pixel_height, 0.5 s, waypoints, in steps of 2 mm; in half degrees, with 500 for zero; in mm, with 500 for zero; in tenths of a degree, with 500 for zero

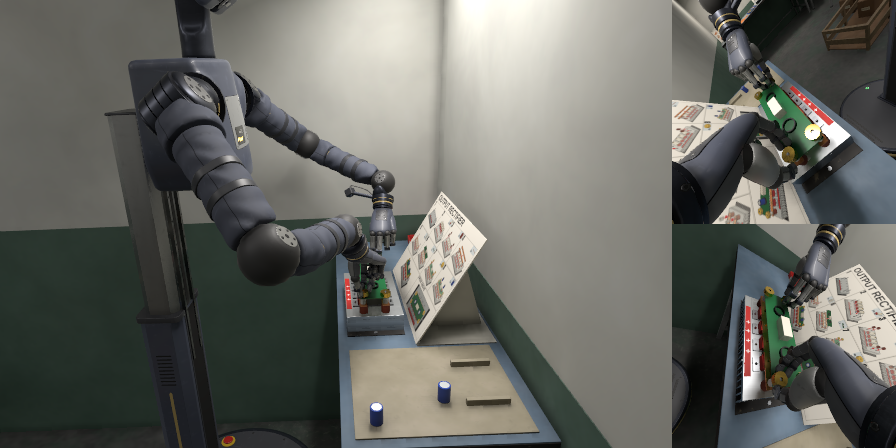R 47 517 1004, 1 100 1, 50 -1 87, 17, tips 14 30 124, 24 63 125, 5 62 125, -10 43 56, -22 42 51. L 102 516 1224, 0 100 0, 13 0 99, 28, tips 15 -25 125, 24 -69 125, 7 -68 125, -10 -40 66, -22 -39 60. Base. Camera 1475, -1 32 95, 100 4 0

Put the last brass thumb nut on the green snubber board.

R362289479499609501485t503525491i498488496m500489495r500500500l501499501 L376255478499490499477t500491500i500506499m500506499r500500500l500500500 B500500500
